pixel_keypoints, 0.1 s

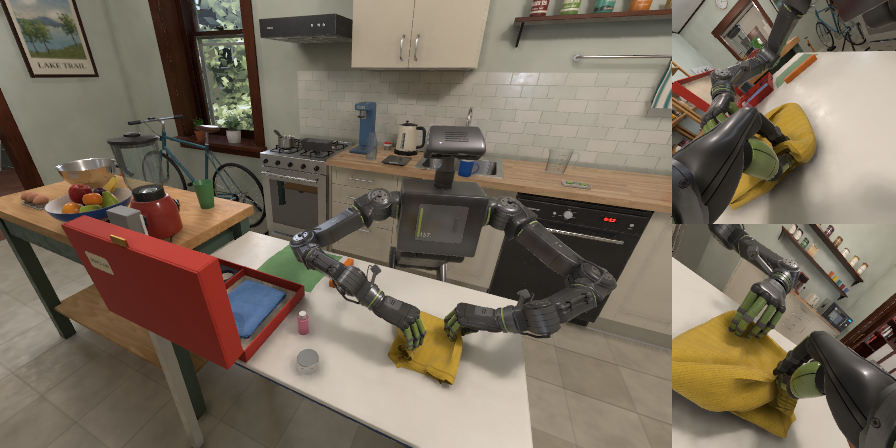R 205 300 784, 38 90 21, 79 -19 -58, 0, tips 13 42 124, 22 50 125, 4 52 127, -13 47 122, -28 49 109. L 328 298 838, -34 75 57, 81 54 -23, 2, tips 15 -35 124, 21 -52 126, 6 -52 126, -13 -45 120, -28 -49 109. Base. Camera 1469, 1 -89 -45

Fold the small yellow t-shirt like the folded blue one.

R559613508571671506579672505t508542473i496474486m501484492r500500500l500500500 L641619500618660501613656499t506457475i496528484m498514491r501503498l500499500 B500500500
